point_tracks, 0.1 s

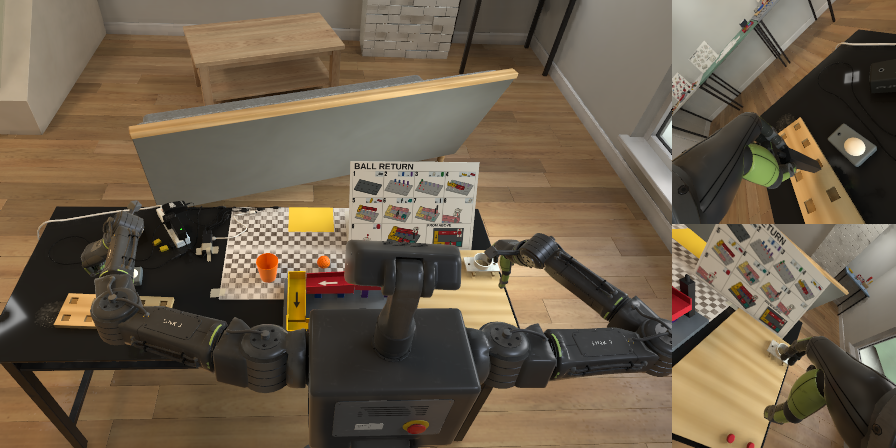R 437 127 1342, -4 71 70, -4 -70 71, 72, tips 15 3 125, 24 91 125, 6 90 125, -10 40 66, -21 39 60. L -623 127 1353, -5 70 71, 100 6 2, 6, tips 15 -31 125, 15 -60 125, 6 -44 68, -10 -40 60, -21 -39 54. Base. Camera 1247, 5 -70 -71
0: (509.2, 239.4, 1.258)
1: (501.1, 283.5, 1.309)
2: (492.0, 257.2, 1.375)
3: (0.015, 0.003, 0.125)
4: (0.024, 0.091, 0.125)
5: (0.006, 0.090, 0.125)
6: (-0.010, 0.040, 0.066)
7: (-0.021, 0.039, 0.060)
10: (94.0, 239.6, 1.268)
11: (111.7, 269.7, 1.354)
12: (102.0, 269.1, 1.353)
13: (0.015, -0.031, 0.125)
14: (0.015, -0.060, 0.125)
15: (0.006, -0.044, 0.068)
16: (-0.010, -0.040, 0.060)
17: (-0.021, -0.039, 0.054)
base: (0.000, 0.000, 0.000)

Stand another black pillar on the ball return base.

0: (509.4, 239.5, 1.258)
1: (501.2, 283.5, 1.309)
2: (492.0, 257.2, 1.375)
5: (0.006, 0.091, 0.125)
10: (110.8, 235.5, 1.258)
11: (126.4, 266.2, 1.342)
12: (119.2, 265.3, 1.343)
13: (0.016, -0.045, 0.121)
14: (0.018, -0.047, 0.121)
15: (0.006, -0.044, 0.065)
16: (-0.010, -0.041, 0.057)
17: (-0.021, -0.040, 0.053)
